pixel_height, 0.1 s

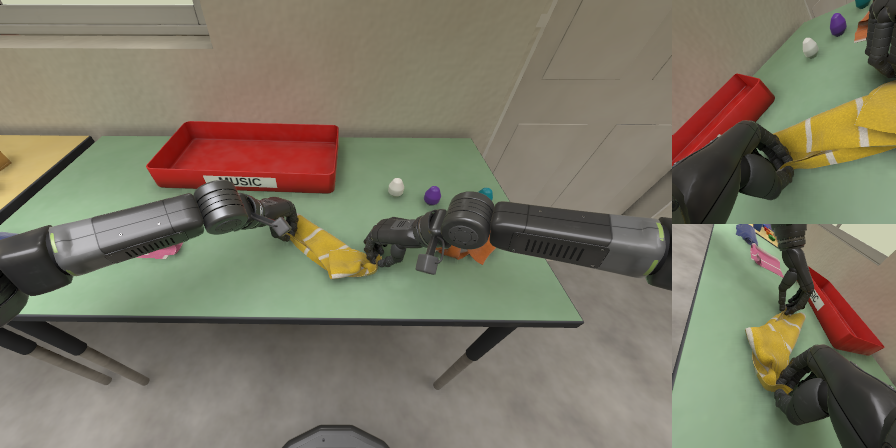R 97 500 348, -10 100 0, -81 -8 58, 1, tips 17 43 121, 20 59 124, 4 60 124, -13 58 122, -27 60 110. L -116 500 423, 8 100 5, -43 8 -90, 0, tips 16 -42 122, 21 -57 125, 5 -57 124, -13 -55 121, -28 -56 109. Base. Head 0 40. Camera 513, 0 74 68, 100 0 0

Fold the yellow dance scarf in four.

R379261011500500499499t500503499i500495499m500497500r500498500l500498500 L286236010499500500501t500494498i499505499m500502500r500501500l500501500
